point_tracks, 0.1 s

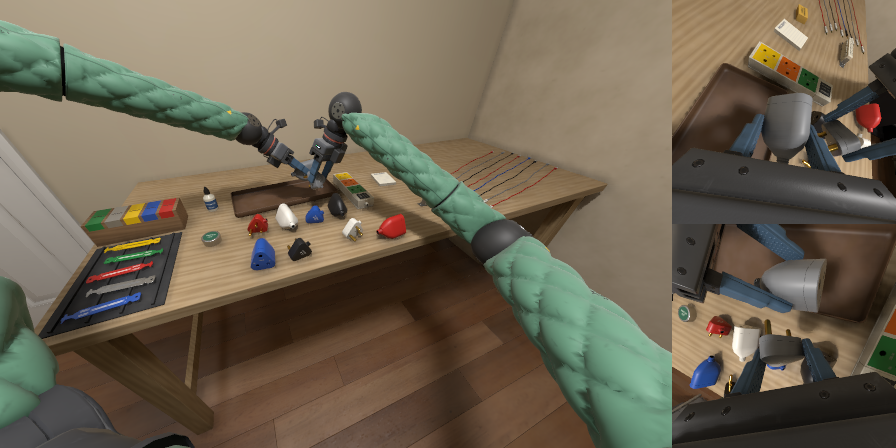R -57 -149 713, -39 72 58, 58 -29 76, 50. L -116 -187 773, 69 42 59, 49 32 -81, 56. Camera 429, 0 -81 -59
0: (331.5, 141.0, 0.644)
1: (309.8, 177.6, 0.686)
2: (324.0, 174.6, 0.740)
10: (271.7, 147.1, 0.702)
11: (305.7, 170.3, 0.742)
12: (297.5, 167.4, 0.803)

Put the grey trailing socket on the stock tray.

0: (329.2, 143.1, 0.667)
1: (309.8, 179.0, 0.707)
2: (322.6, 177.6, 0.753)
10: (274.8, 150.6, 0.718)
11: (307.4, 172.0, 0.770)
12: (298.2, 171.2, 0.820)
